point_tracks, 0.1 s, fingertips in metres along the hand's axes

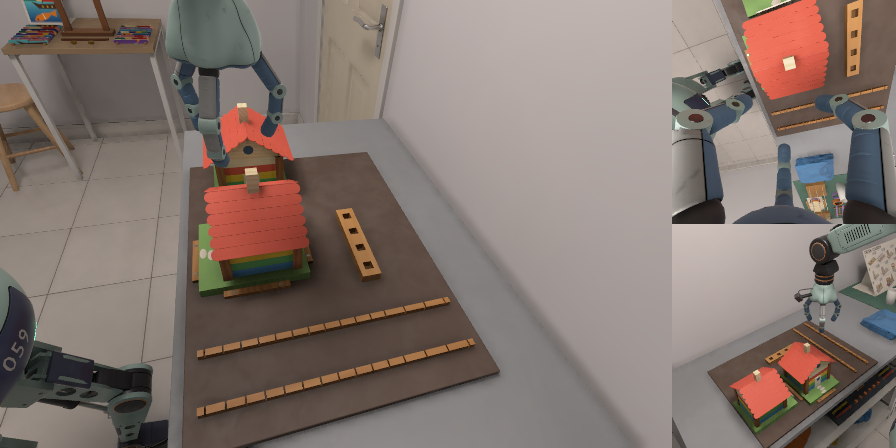R -131 -112 419, -9 70 70, 86 40 -30, 80, tips 0 -48 147, 41 24 147, -41 24 146. Base. Camera 1320, 8 -71 -70
0: (212.6, 23.2, 0.335)
1: (198.5, 119.5, 0.434)
2: (261.1, 145.9, 0.404)
3 thumb: (0.000, -0.048, 0.147)
4 index: (0.041, 0.024, 0.147)
5 middle: (-0.041, 0.024, 0.146)
base: (0.000, 0.000, 0.000)

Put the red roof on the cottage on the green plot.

done
